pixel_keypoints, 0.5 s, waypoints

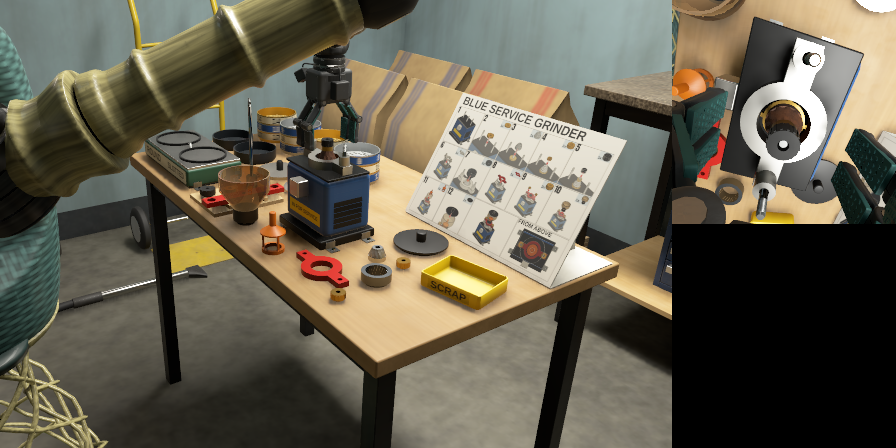R -17 -173 1366, -3 91 41, 82 -21 52, 96. Base. Camera 611, 2 -91 -41

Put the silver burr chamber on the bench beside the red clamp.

R491313510467404510512391510 B500500500
